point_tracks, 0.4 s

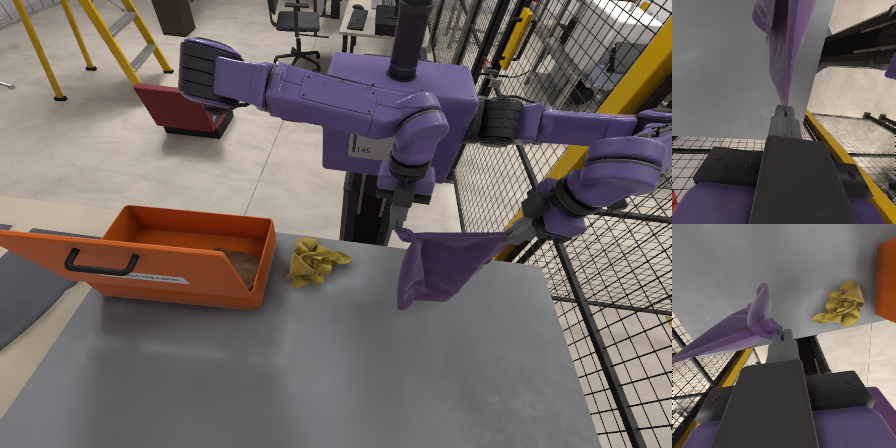R 122 -5 617, -1 71 71, -98 -15 14, 2. L 345 24 596, -20 48 85, 14 -85 51, 2. Base. Camera 1657, 4 -62 -78
0: (406.2, 171.1, 0.532)
1: (401.2, 221.4, 0.615)
2: (390.2, 219.7, 0.618)
10: (565.1, 201.6, 0.494)
11: (512.3, 230.4, 0.602)
12: (514.1, 240.2, 0.591)
base: (0.000, 0.000, 0.000)

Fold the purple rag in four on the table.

0: (403.3, 185.1, 0.539)
1: (403.0, 234.2, 0.619)
2: (392.7, 233.8, 0.621)
10: (564.5, 195.6, 0.462)
11: (519.5, 231.1, 0.569)
12: (521.6, 240.7, 0.558)
